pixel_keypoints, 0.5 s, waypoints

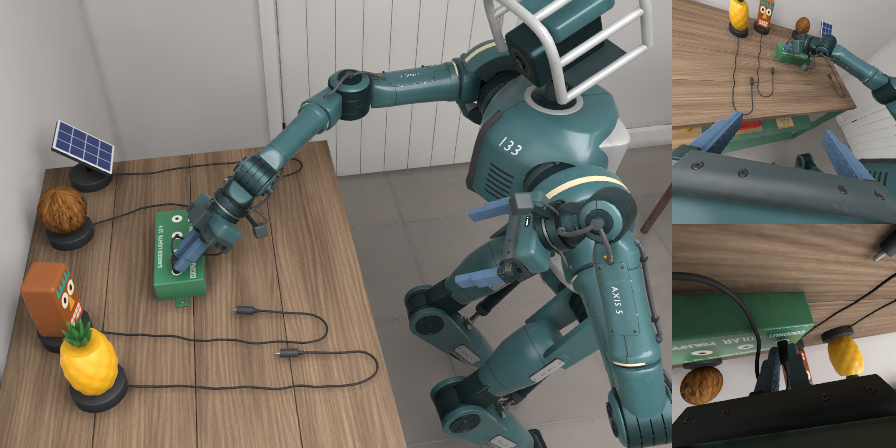R -284 68 1307, -67 73 14, 50 57 -65, 13. L 202 34 1067, -72 22 66, 26 -80 55, 110. Base. Camera 1847, -1 -73 -68

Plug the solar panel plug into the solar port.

R386480500339540504348565495 L707506500 B500500500
